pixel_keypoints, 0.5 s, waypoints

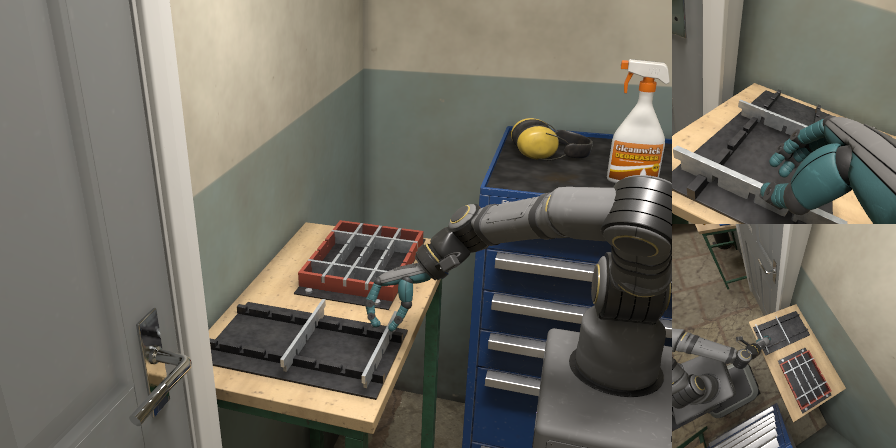R 81 166 1196, -23 97 0, -91 -21 35, 16, tips 13 25 104, 20 54 105, 5 53 105. Base. Camera 731, -2 -90 -43

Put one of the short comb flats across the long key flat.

R562567513554672515539666512t500504500i500496500m500495500 B500500500
